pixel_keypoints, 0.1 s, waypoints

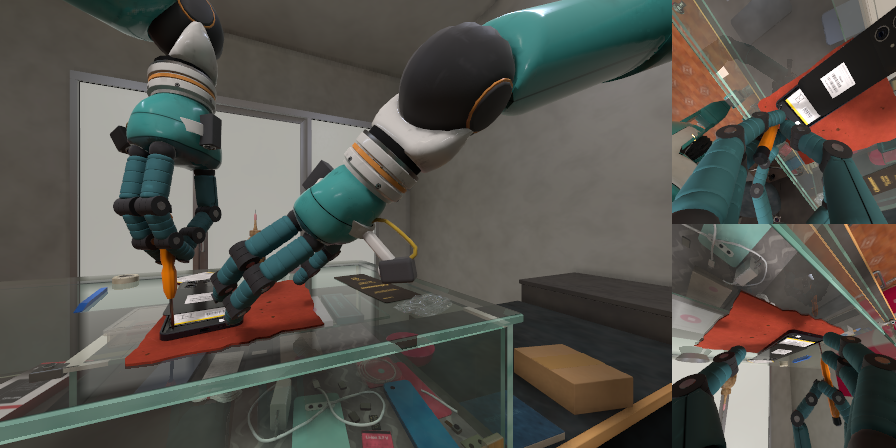R -67 65 241, -64 69 34, -47 0 -88, 85, tips 0 -51 145, 12 51 147, -12 51 147. L -161 24 230, 0 100 -4, 22 4 97, 0, tips 0 4 144, 12 -7 147, -12 -3 145. Base. Head -22 0. Camera 114, 0 -100 0

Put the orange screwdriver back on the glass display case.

R510468500466575493396609511t500499500i500500500m500500500 L352362490358533481334535507t500499500i500503499m500499501 B500500500 E500497
